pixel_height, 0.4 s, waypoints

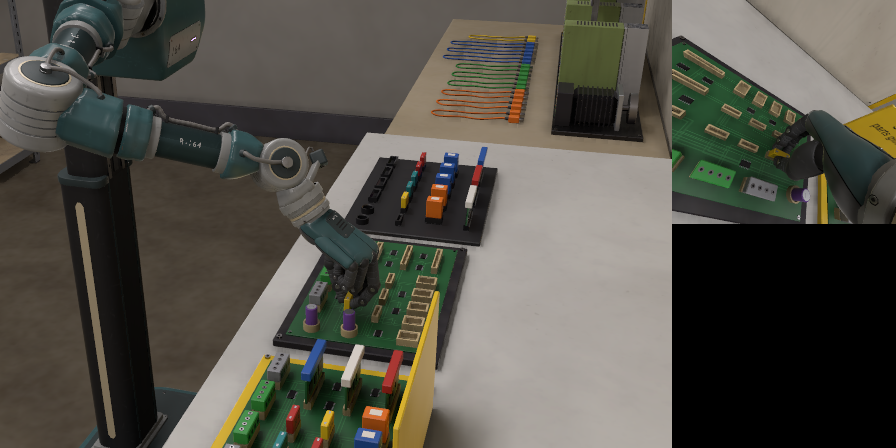R 22 652 1097, -1 100 2, 93 1 -36, 3, tips 14 35 125, 25 52 126, 6 55 125, -11 43 56, -22 42 51. Base. Camera 697, 0 44 90, 100 0 0

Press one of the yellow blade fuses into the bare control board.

R350290054500500500502t500499500i500502500m500501500r500500500l500500500
